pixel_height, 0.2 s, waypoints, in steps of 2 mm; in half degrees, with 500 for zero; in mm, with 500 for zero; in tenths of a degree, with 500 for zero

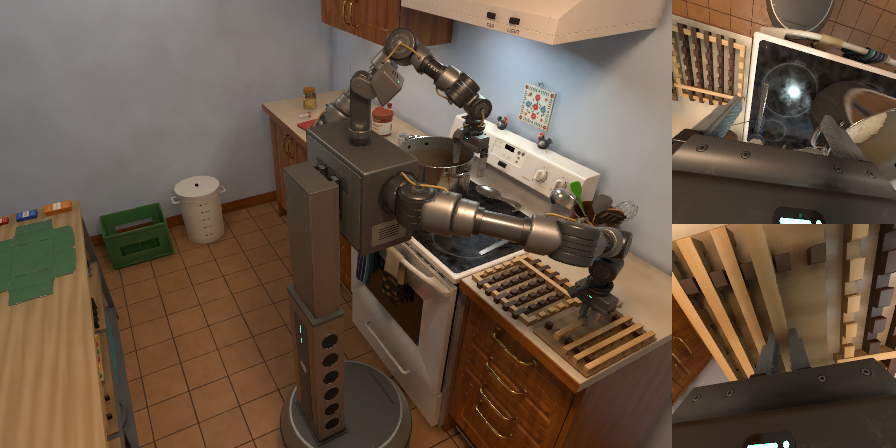R 731 1037 1031, 0 100 0, -47 0 88, 15. L 434 729 1448, 0 100 0, -47 0 88, 110. Base. Camera 2000, -1 55 83, 100 1 0

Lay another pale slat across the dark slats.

R582309493500481501485 L467165636 B500500500
